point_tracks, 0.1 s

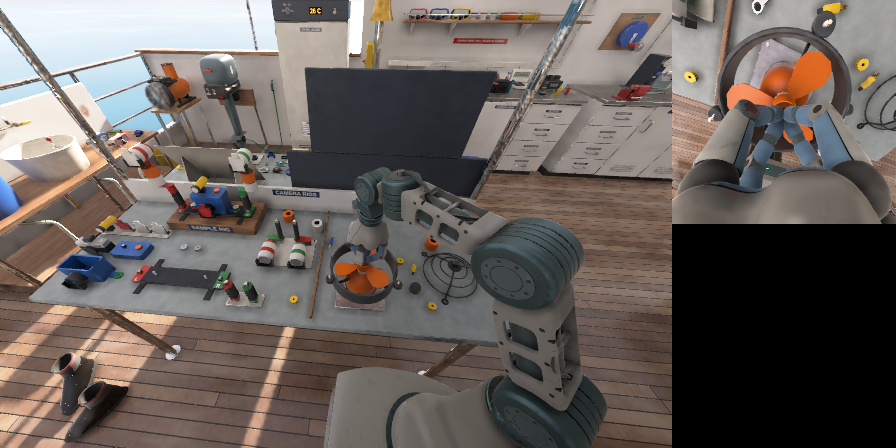R 88 100 683, 0 71 71, 89 32 -32, 5, tips 0 -12 157, 11 0 156, 0 11 156, -11 0 156. Base. Head 9 45. Camera 736, 0 -71 -71
0: (367.8, 228.9, 0.597)
1: (360.0, 254.5, 0.686)
2: (367.5, 257.5, 0.679)
3: (0.000, -0.012, 0.157)
4: (0.011, 0.000, 0.156)
5: (0.000, 0.011, 0.156)
6: (-0.011, 0.000, 0.156)
base: (0.000, 0.000, 0.000)
head: (0.162, 0.785)

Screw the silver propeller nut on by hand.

0: (367.6, 227.7, 0.593)
1: (360.5, 253.9, 0.681)
2: (366.7, 256.2, 0.675)
3: (0.000, -0.011, 0.156)
4: (0.007, 0.001, 0.154)
5: (0.000, 0.007, 0.154)
6: (-0.007, 0.000, 0.154)
